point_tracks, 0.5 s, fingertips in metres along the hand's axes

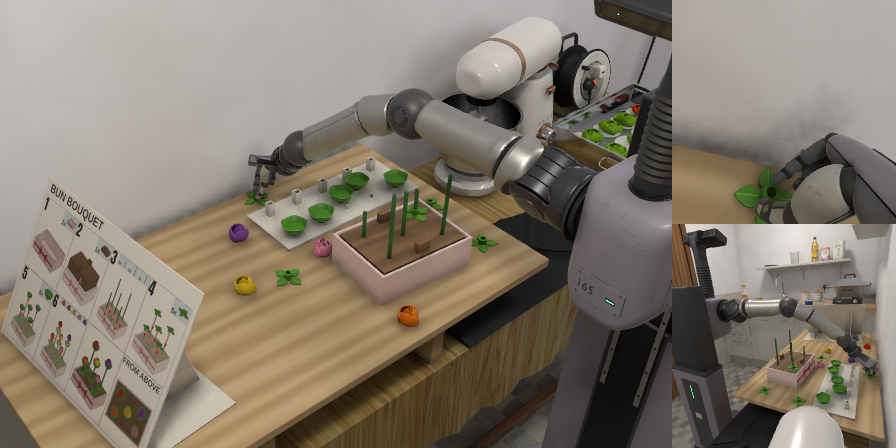R -173 -72 1816, -38 79 48, -23 -58 78, 10, tips 13 23 105, 13 54 106, 6 37 62, -8 34 55. Base. Camera 1167, 2 -80 -59
0: (275.3, 144.6, 1.759)
1: (257.4, 193.9, 1.805)
2: (255.3, 186.5, 1.828)
3 thumb: (0.013, 0.023, 0.105)
4 index: (0.013, 0.054, 0.106)
5 middle: (0.006, 0.037, 0.062)
6 ring: (-0.008, 0.034, 0.055)
base: (0.000, 0.000, 0.000)

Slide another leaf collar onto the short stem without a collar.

0: (275.4, 147.5, 1.763)
1: (257.1, 195.4, 1.813)
2: (255.7, 190.3, 1.828)
3 thumb: (0.013, 0.031, 0.103)
4 index: (0.014, 0.044, 0.103)
5 middle: (0.006, 0.037, 0.060)
6 ring: (-0.008, 0.034, 0.053)
